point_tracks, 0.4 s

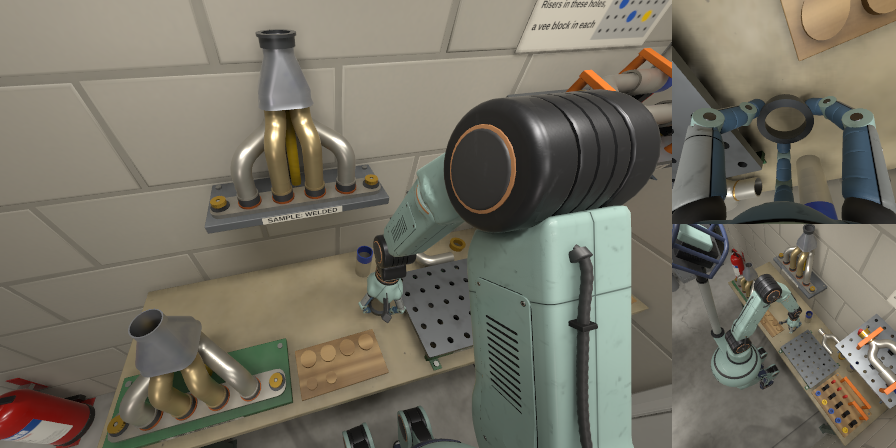R 126 233 706, 0 71 71, -81 -42 42, 50, tips 0 -32 146, 30 18 146, -29 16 146. Base. Head -14 45. Camera 1461, 0 -71 -70
0: (384.4, 281.2, 0.622)
1: (389.4, 310.5, 0.692)
2: (368.0, 296.9, 0.721)
3: (0.000, -0.032, 0.146)
4: (0.030, 0.018, 0.146)
5: (-0.029, 0.016, 0.146)
base: (0.000, 0.000, 0.000)
head: (-0.251, 0.779)

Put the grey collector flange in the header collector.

0: (362.9, 273.3, 0.558)
1: (368.4, 305.0, 0.631)
2: (349.9, 294.2, 0.653)
3: (0.000, -0.021, 0.142)
4: (0.013, 0.008, 0.140)
5: (-0.012, 0.007, 0.140)
